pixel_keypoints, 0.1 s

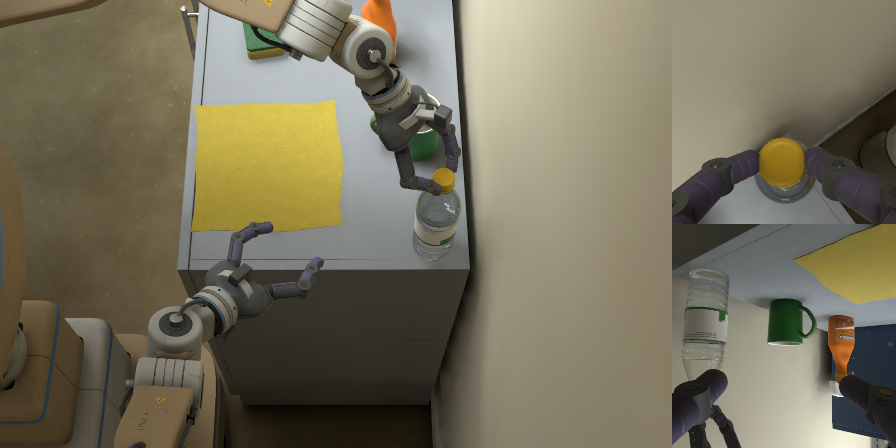R -65 32 1276, 56 -48 68, -79 -55 27, 72, tips 0 -45 146, 0 44 147. L 145 -66 1256, 50 64 58, -55 75 -36, 24, tips 0 20 145, 0 -21 146. Camera 1321, -1 -44 -90

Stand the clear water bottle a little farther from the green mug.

R399601500479561500427505500t500500500i500501500 L564333499599439501609414497t500473487i500539479
